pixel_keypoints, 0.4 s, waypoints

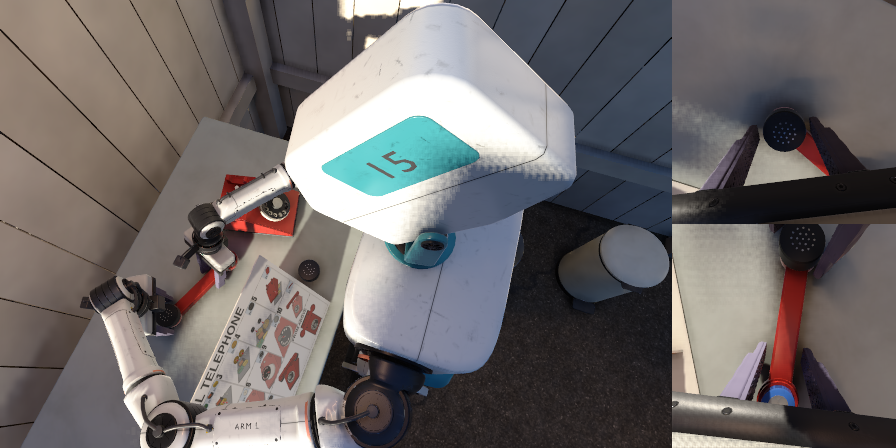R -329 138 1065, -20 56 81, -75 -62 24, 50. L -425 230 1006, 1 36 93, -17 -92 35, 72. Base. Camera 1058, -1 -36 -93

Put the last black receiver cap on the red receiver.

R374513460391567463365533468 L303619465326604470326659469 B500500500
